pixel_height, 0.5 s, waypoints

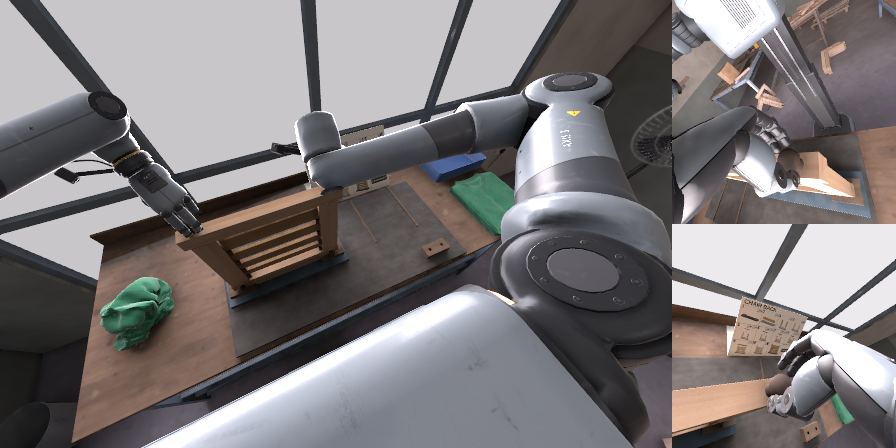R -20 430 454, 0 100 -1, 26 0 97, 39, tips 17 19 124, 26 74 125, 6 74 125, -13 40 66. L -355 429 299, 0 100 1, -82 -1 58, 38, tips 17 -20 124, 26 -74 124, 6 -74 125, -13 -40 66. Base. Head -24 55. Camera 872, 0 82 57, 100 0 0

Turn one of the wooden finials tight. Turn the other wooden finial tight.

R327177442500383500499t500501500i500500500m500500500r500500499 L183223443501383499499t500500500i500500500m500500500r500500500 B500500500
